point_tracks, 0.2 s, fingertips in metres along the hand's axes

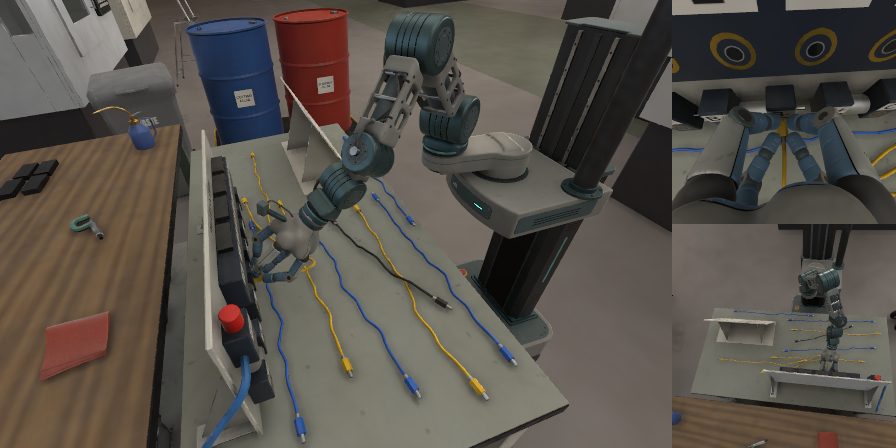R -160 99 721, -67 67 34, 33 -14 93, 19, tips 0 -19 157, 17 0 156, 0 19 157, -20 0 157. Base. Camera 632, -6 -76 -65
0: (296.2, 232.3, 0.681)
1: (257.1, 270.6, 0.703)
2: (266.5, 265.9, 0.739)
3 thumb: (0.000, -0.019, 0.157)
4 index: (0.017, 0.000, 0.156)
5 middle: (0.000, 0.019, 0.157)
6 ring: (-0.020, 0.000, 0.157)
base: (0.000, 0.000, 0.000)

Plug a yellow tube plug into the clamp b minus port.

0: (297.8, 231.3, 0.681)
1: (256.1, 270.7, 0.694)
2: (269.7, 263.9, 0.747)
3 thumb: (0.000, -0.027, 0.157)
4 index: (0.026, 0.000, 0.157)
5 middle: (0.000, 0.029, 0.157)
6 ring: (-0.029, 0.000, 0.157)
